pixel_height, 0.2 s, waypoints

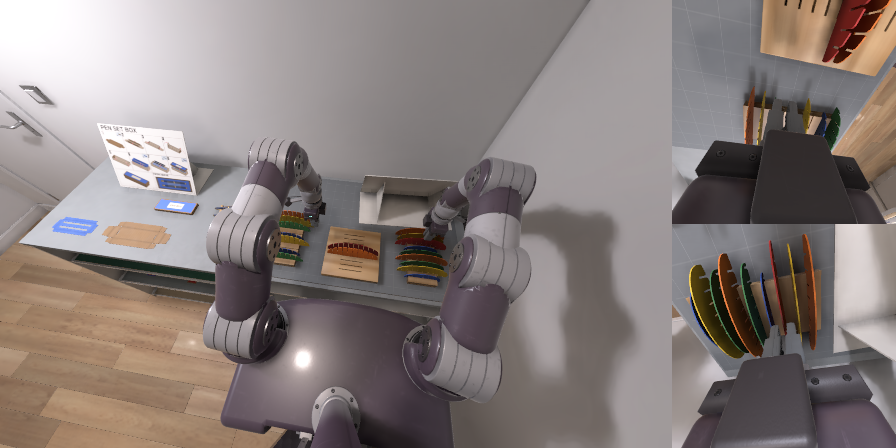R 360 759 440, 0 100 0, 15 0 99, 10. L -83 745 494, 0 100 0, -15 -1 -99, 8. Base. Camera 873, 0 84 55, 100 0 0

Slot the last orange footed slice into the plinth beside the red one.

R427235113499500500500 L304215125501500501501 B500500500
